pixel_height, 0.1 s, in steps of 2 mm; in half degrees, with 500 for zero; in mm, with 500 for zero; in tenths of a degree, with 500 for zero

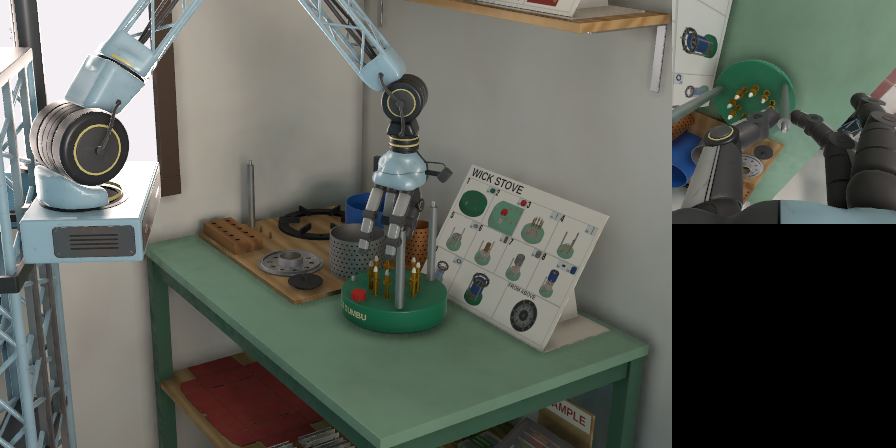R 136 696 1850, 0 100 0, -54 1 -84, 14, tips 0 -20 175, 30 95 176, 0 18 178, -30 95 176. Base. Camera 1717, 0 34 94, 100 -1 0

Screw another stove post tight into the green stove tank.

R400232510500513501501t500498500i500500500m500499500r500500500 B500500500
